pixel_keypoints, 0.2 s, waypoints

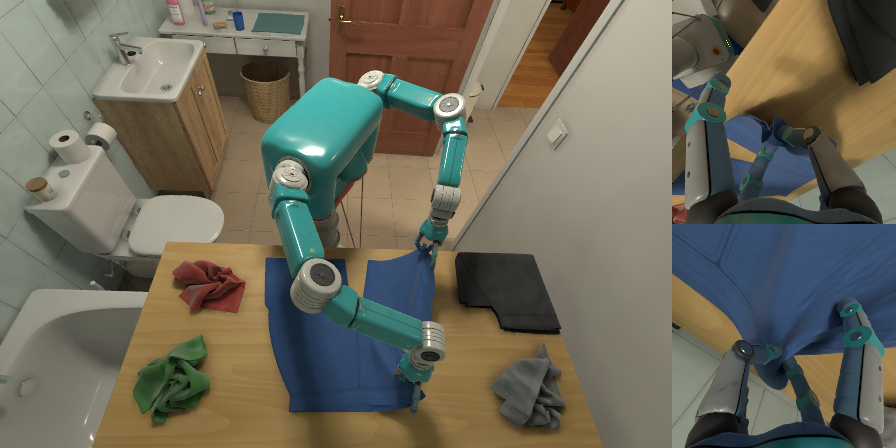R 200 422 884, -6 73 68, 100 6 2, 0, tips 0 -11 120, 75 0 121, 0 2 123, -75 0 122. L 299 85 1062, -5 74 67, 100 5 3, 0, tips 0 0 120, 75 0 122, 0 -14 121, -75 0 122. Base. Camera 1881, 4 -57 -82

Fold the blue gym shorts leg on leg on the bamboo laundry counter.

R579697492566728489572729488t500530474i500500500m500460446r500500500 L596490486588532486585532486t500481484i500500500m500531477r501500500 B500500500
